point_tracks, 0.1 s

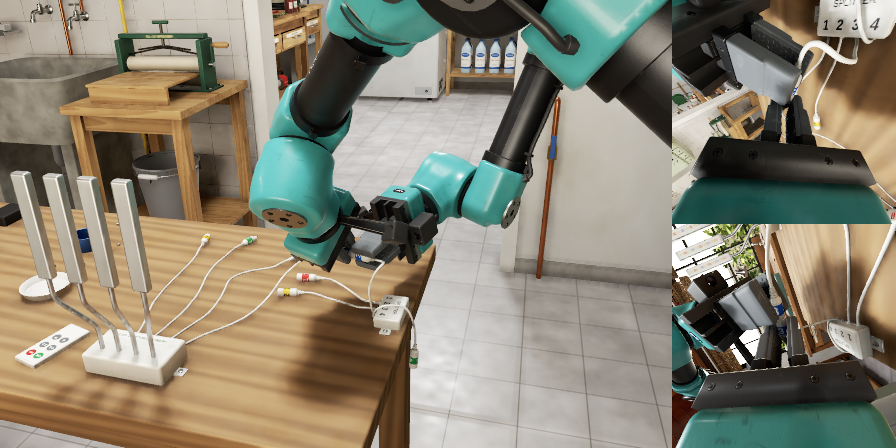R 45 41 818, -65 54 -54, 28 82 49, 11. L 5 32 832, 28 39 88, -43 87 -24, 10. Camera 1300, -4 -91 -41
0: (419.4, 206.4, 0.882)
1: (365.3, 244.2, 0.810)
2: (371.2, 262.7, 0.826)
10: (310.6, 211.0, 0.727)
11: (333.7, 256.1, 0.829)
12: (343.1, 237.0, 0.836)

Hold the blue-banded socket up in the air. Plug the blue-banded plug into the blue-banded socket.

0: (418.1, 206.1, 0.884)
1: (364.4, 246.9, 0.815)
2: (368.3, 258.9, 0.825)
10: (309.1, 210.6, 0.728)
11: (334.9, 252.8, 0.831)
12: (341.3, 239.8, 0.836)
